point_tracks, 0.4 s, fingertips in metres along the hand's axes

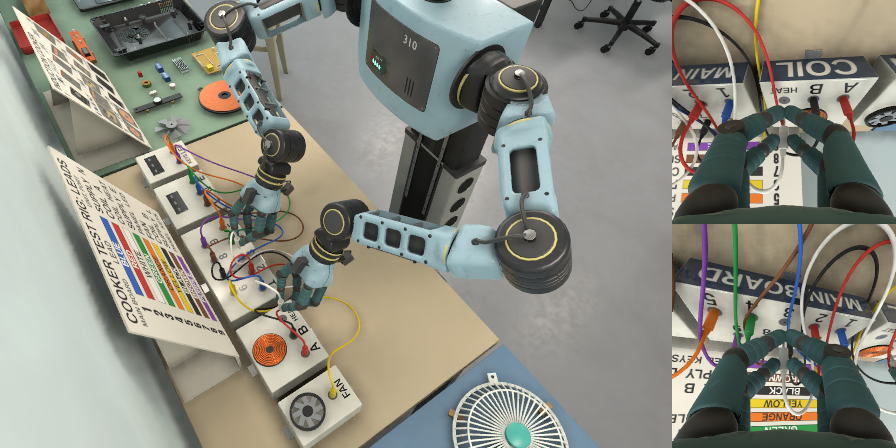R -196 25 977, -42 82 40, 74 56 -37, 0, tips 18 -4 131, 19 8 131, -19 11 132, -19 -12 132. L -88 150 887, -48 72 51, 51 70 -50, 0, tips 19 7 130, 19 -6 130, -19 -12 131, -19 11 131. Base. Camera 912, 4 -60 -80
0: (264.6, 187.8, 0.929)
1: (242.0, 232.0, 0.980)
2: (248.2, 237.2, 0.973)
3 thumb: (0.018, -0.004, 0.131)
4 index: (0.019, 0.008, 0.131)
5 middle: (-0.019, 0.011, 0.132)
6 ring: (-0.019, -0.012, 0.132)
10: (318.1, 257.7, 0.826)
11: (292.7, 302.8, 0.882)
12: (288.1, 294.9, 0.892)
13 thumb: (0.019, 0.007, 0.130)
14 index: (0.019, -0.006, 0.130)
15 middle: (-0.019, -0.012, 0.131)
16 ring: (-0.019, 0.011, 0.131)
base: (0.000, 0.000, 0.000)

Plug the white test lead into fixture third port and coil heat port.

0: (265.8, 195.5, 0.951)
1: (243.5, 238.9, 1.000)
2: (249.5, 244.0, 0.992)
3 thumb: (0.018, 0.000, 0.129)
4 index: (0.019, 0.001, 0.128)
5 middle: (-0.019, 0.003, 0.129)
6 ring: (-0.019, -0.003, 0.129)
10: (318.0, 267.1, 0.845)
11: (292.7, 309.4, 0.903)
12: (288.1, 301.5, 0.913)
13 thumb: (0.019, 0.004, 0.129)
14 index: (0.019, -0.002, 0.129)
15 middle: (-0.019, -0.004, 0.128)
16 ring: (-0.019, 0.003, 0.129)
